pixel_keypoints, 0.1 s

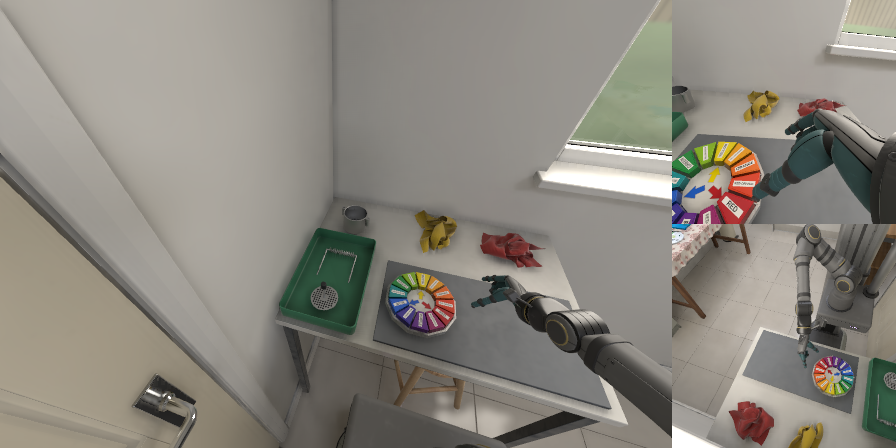R 361 167 643, -50 30 81, 60 -55 58, 55, tips 12 -7 104, 12 85 105, 5 37 63. Base. Camera 704, 0 -73 -69

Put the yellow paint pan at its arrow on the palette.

done
